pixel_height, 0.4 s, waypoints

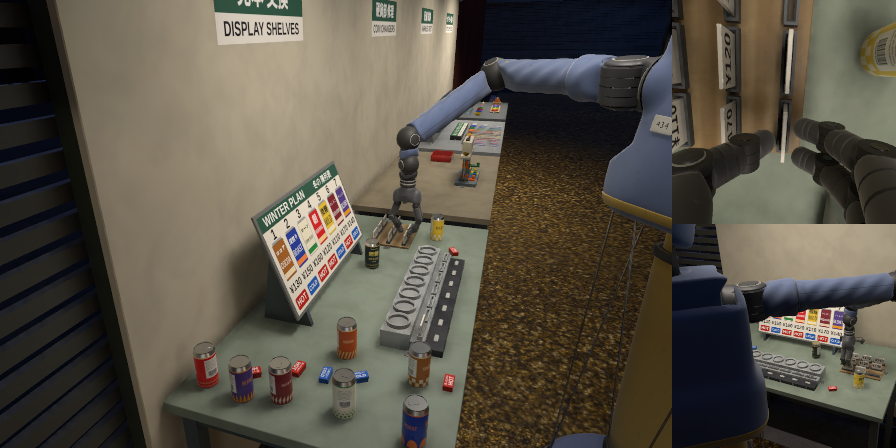R 266 727 1711, 0 100 0, 94 0 -34, 16, tips 0 -20 176, 15 18 178, -15 18 178. Base. Camera 797, -1 38 92, 100 1 0

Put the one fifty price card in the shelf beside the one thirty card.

R405231058500500500484t500508497i500493498m500493498 B500500500
